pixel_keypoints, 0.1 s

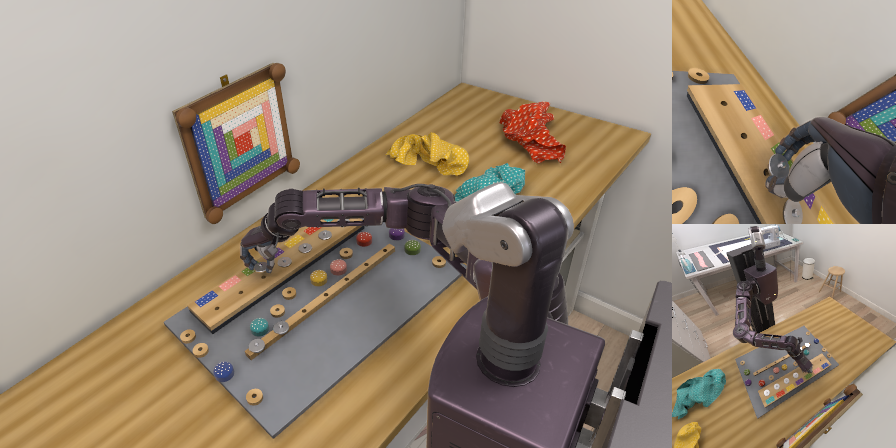R -164 91 1198, 8 77 64, -89 -24 39, 28, tips 13 19 104, 20 59 105, 5 60 105, -8 34 50, -18 34 46. Base. Camera 881, -9 -77 -63

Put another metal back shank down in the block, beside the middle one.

R416506508431571510419565505t500506499i499498499m500497499r500501499l500500499 B500500500
